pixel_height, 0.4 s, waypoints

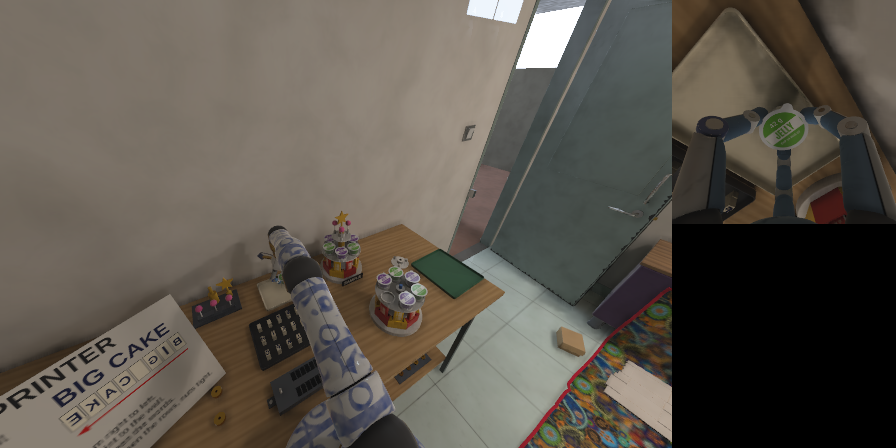R -227 735 697, -6 99 12, 63 -6 77, 42, tips 0 -29 147, 25 15 146, -25 15 146. Base. Camera 769, 0 55 84, 100 0 0

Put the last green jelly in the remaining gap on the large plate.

R283275037500500500484t500509497i489493496m509495497
